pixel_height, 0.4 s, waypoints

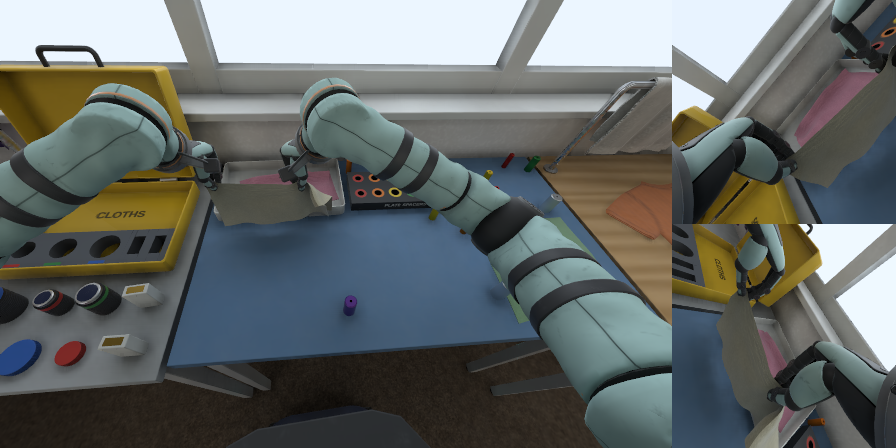R -63 347 367, 0 100 0, -59 0 81, 0, tips 13 28 105, 17 41 105, 4 41 105. L -222 346 355, 0 100 0, 5 0 -100, 0, tips 13 -35 103, 18 -47 104, 4 -47 104. Base. Head -8 38. Camera 492, 3 79 61, 100 -4 0

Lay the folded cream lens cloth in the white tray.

R301171063500500500499t501511497i500493498m500498498 L235172065500501500500t500497499i500503499m500499500 B500500500 E499500
